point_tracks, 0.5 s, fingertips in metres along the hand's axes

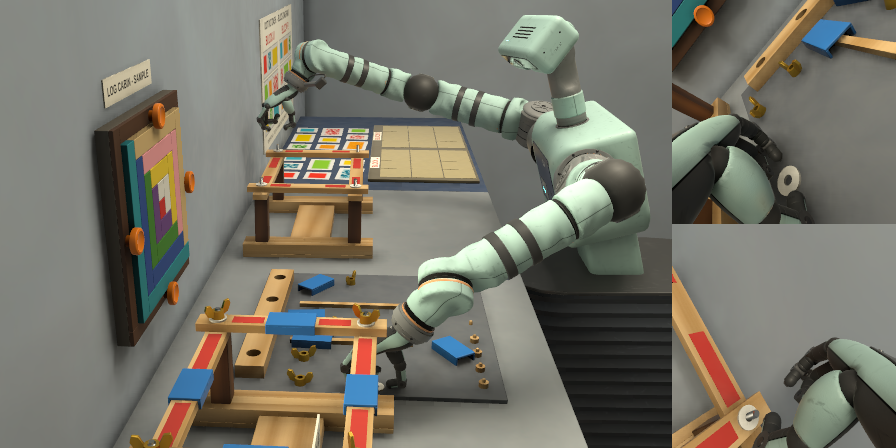R -145 -228 1900, 0 94 33, -96 10 -26, 19, tips 14 18 91, 14 61 92, 5 37 62. L 57 248 1158, 0 94 33, 100 3 -6, 21, tips 13 -16 90, 14 -63 91, 5 -37 62. Base. Camera 625, 0 -94 -33
0: (274.7, 81.6, 1.860)
1: (283.8, 129.9, 1.905)
2: (268.4, 130.9, 1.895)
3 thumb: (0.014, 0.018, 0.091)
4 index: (0.014, 0.061, 0.092)
5 middle: (0.005, 0.037, 0.062)
10: (374.7, 315.9, 1.118)
11: (386.8, 388.4, 1.156)
12: (359.5, 387.4, 1.159)
13 thumb: (0.013, -0.016, 0.090)
14 index: (0.014, -0.063, 0.091)
15 middle: (0.005, -0.037, 0.062)
base: (0.000, 0.000, 0.000)

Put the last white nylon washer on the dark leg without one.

0: (274.7, 81.5, 1.860)
1: (283.9, 129.8, 1.905)
2: (268.3, 130.8, 1.895)
10: (374.8, 316.5, 1.118)
11: (383.9, 388.9, 1.157)
12: (362.8, 388.1, 1.159)
13 thumb: (0.014, -0.022, 0.090)
14 index: (0.014, -0.055, 0.091)
